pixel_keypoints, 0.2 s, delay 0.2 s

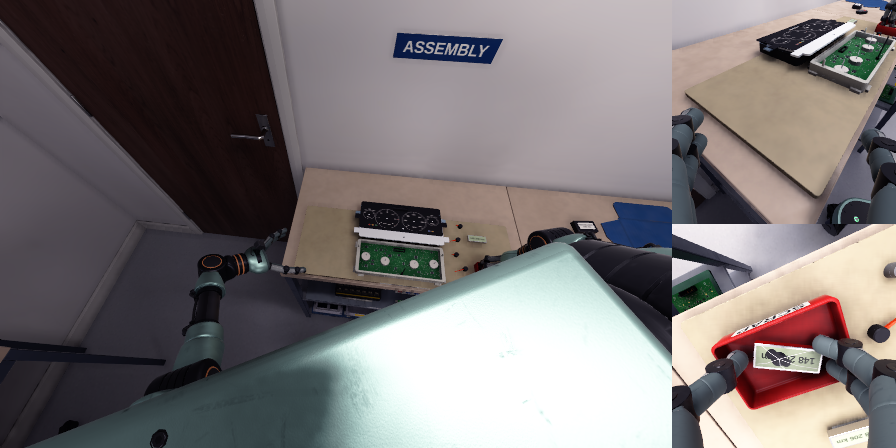R 514 163 813, 0 50 87, -89 -39 23, 60, tips 0 -39 146, 12 31 146, -12 44 147. L -143 85 817, 79 -17 59, 49 76 -43, 126, tips 0 75 145, 12 -74 147, -12 -74 147. Base. Head -20 60. Camera 828, 0 -50 -87

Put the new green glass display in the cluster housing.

R683539495675570496645555495t500499500i500508501m500495500 L418553500t500500500 B500500500 E500500
